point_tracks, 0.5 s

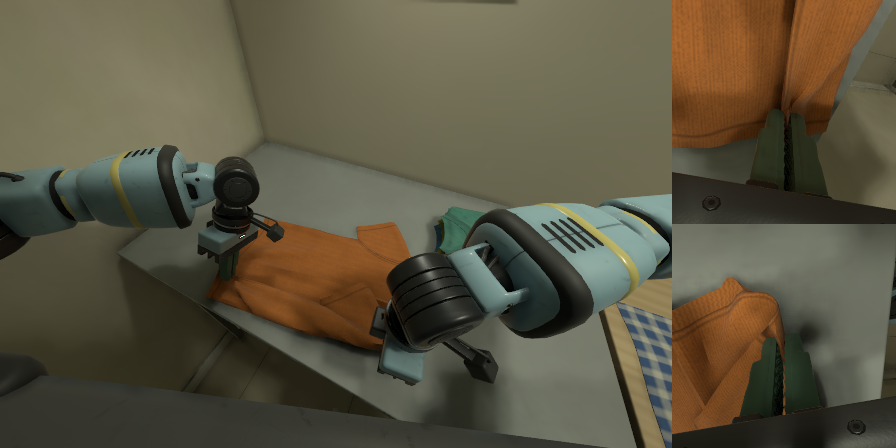R 95 211 382, 0 66 76, -34 71 -62, 4. L -230 104 477, -29 85 45, -30 36 -88, 3. Base. Head 6 49. Camera 1255, 0 -66 -75
0: (407.7, 324.9, 0.291)
1: (391.7, 339.6, 0.389)
2: (389.1, 354.5, 0.374)
10: (231.3, 224.0, 0.423)
11: (222.7, 274.8, 0.466)
12: (230.7, 268.7, 0.487)
base: (0.000, 0.000, 0.000)
head: (0.100, 0.851)

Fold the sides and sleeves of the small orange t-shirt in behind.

0: (410.1, 319.8, 0.288)
1: (393.4, 334.7, 0.387)
2: (390.6, 350.6, 0.371)
10: (229.2, 222.9, 0.417)
11: (221.0, 274.5, 0.461)
12: (230.0, 267.7, 0.483)
